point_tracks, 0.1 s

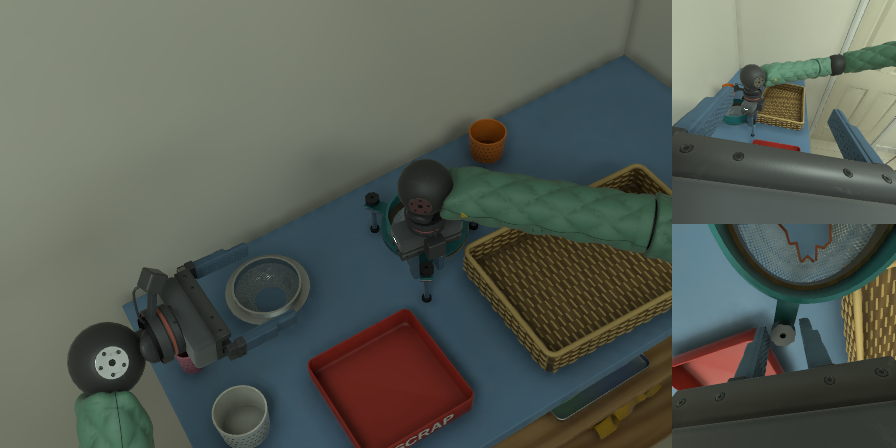R 160 75 1464, 9 64 76, 92 -34 17, 36. L -94 77 1051, 83 -39 39, 55 66 -51, 110. Camera 1288, -9 -63 -77
0: (425.0, 221.9, 1.372)
1: (411.4, 271.0, 1.459)
2: (440.1, 259.9, 1.468)
10: (174.6, 325.8, 1.004)
11: (287.7, 321.2, 1.018)
12: (235.8, 249.1, 1.084)

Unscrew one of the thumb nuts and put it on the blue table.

0: (424.7, 222.1, 1.372)
1: (409.6, 265.0, 1.468)
2: (441.4, 266.4, 1.460)
10: (174.5, 325.7, 1.004)
11: (287.7, 321.2, 1.018)
12: (235.8, 249.1, 1.084)
